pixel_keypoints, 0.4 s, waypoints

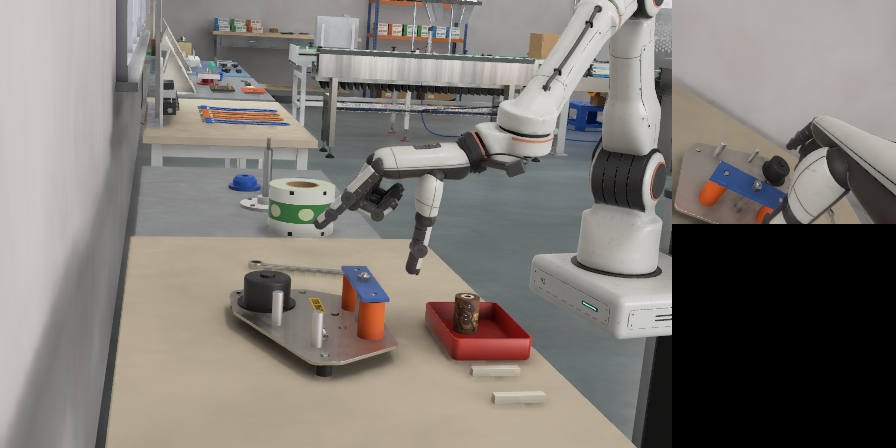R 49 25 1424, -46 87 19, -89 -44 -15, 95, tips 22 -13 176, 22 144 178, 9 62 106, -14 57 94, -31 55 85. Base. Camera 1347, 6 -97 -23

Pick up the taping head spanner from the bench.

R551395520551516520500493517t499522501i500482500m500500500r500500500l500500500 B500500500
